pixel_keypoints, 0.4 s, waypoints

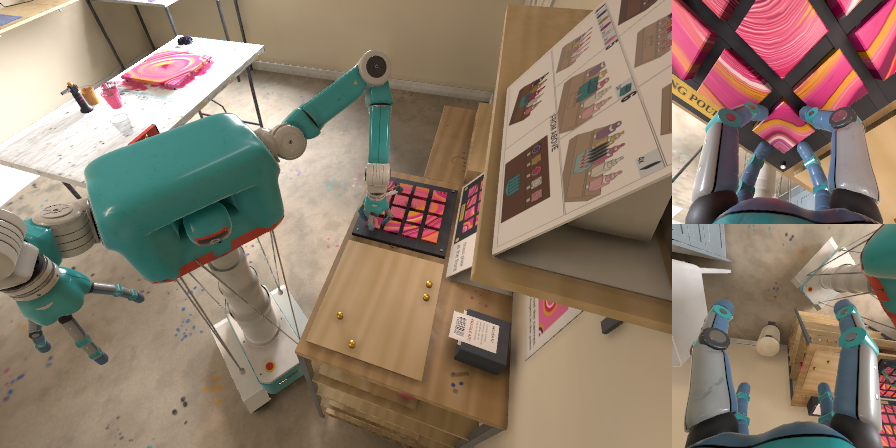R -400 159 558, 5 64 77, 83 -46 33, 126, tips 0 -73 123, 72 0 123, 0 72 123, -72 0 123. L 134 -13 1174, 5 63 77, 94 24 -25, 49, tips 0 31 123, 32 0 123, 0 -31 123, -31 0 123. Base. Camera 1781, -4 -64 -76

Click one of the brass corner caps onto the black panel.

R206589500 L538455475548497476526489478t500500500i501500500m500499500r499500500 B500500500
